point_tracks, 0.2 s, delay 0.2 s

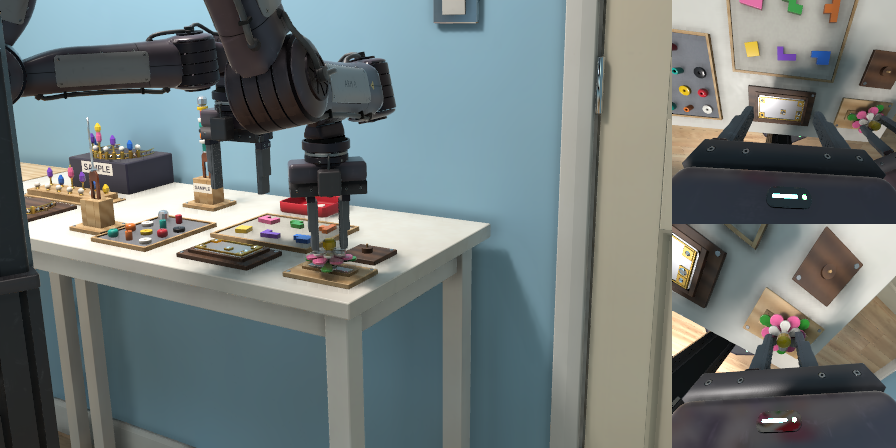R -10 25 1262, 3 96 26, 99 -6 9, 31. L -156 -65 1381, 3 97 26, 84 11 -53, 86. Base. Camera 410, -3 -96 -26
0: (325.6, 159.9, 1.230)
1: (311.1, 240.5, 1.259)
2: (345.4, 238.5, 1.264)
10: (233.9, 108.7, 1.350)
11: (264.8, 185.6, 1.353)
12: (213.8, 179.9, 1.409)
base: (0.000, 0.000, 0.000)

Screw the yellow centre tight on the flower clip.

0: (325.9, 160.0, 1.230)
1: (321.8, 240.0, 1.261)
2: (335.3, 239.3, 1.262)
10: (233.9, 108.8, 1.350)
11: (264.8, 185.6, 1.353)
12: (213.8, 180.0, 1.409)
